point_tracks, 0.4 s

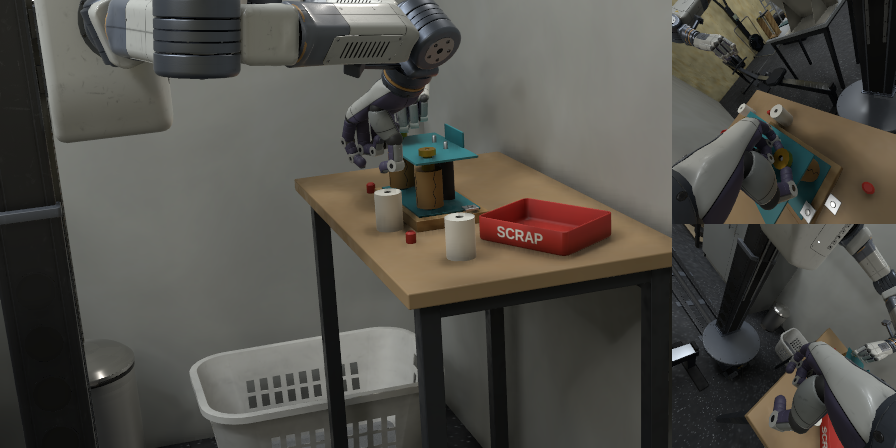R 52 -70 1526, 8 96 28, -60 -18 78, 21, tips 16 21 107, 17 72 107, 6 44 74, -10 40 66, -21 39 59. L 118 -152 2012, 8 95 29, 22 -30 93, 11, tips 17 -28 106, 18 -65 107, 7 -43 66, -10 -40 59, -21 -40 53. Base. Camera 540, -8 -96 -28
0: (367.2, 85.2, 1.492)
1: (382.7, 173.9, 1.510)
2: (363.8, 169.6, 1.542)
3: (0.016, 0.021, 0.107)
4: (0.017, 0.072, 0.107)
5: (0.006, 0.044, 0.074)
6: (-0.010, 0.040, 0.066)
7: (-0.021, 0.039, 0.059)
10: (396.3, 73.7, 1.977)
11: (401.7, 137.4, 2.027)
12: (398.8, 141.4, 1.998)
13: (0.017, -0.028, 0.106)
14: (0.018, -0.065, 0.107)
15: (0.007, -0.043, 0.066)
16: (-0.010, -0.040, 0.059)
17: (-0.021, -0.040, 0.053)
base: (0.000, 0.000, 0.000)

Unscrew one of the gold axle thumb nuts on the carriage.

0: (367.2, 84.9, 1.492)
1: (382.8, 173.6, 1.509)
2: (363.8, 169.3, 1.542)
4: (0.016, 0.072, 0.107)
10: (396.2, 73.4, 1.980)
11: (397.1, 138.3, 2.023)
12: (403.3, 139.9, 2.006)
13: (0.018, -0.036, 0.103)
14: (0.019, -0.055, 0.103)
15: (0.007, -0.044, 0.063)
16: (-0.011, -0.042, 0.056)
17: (-0.021, -0.041, 0.052)
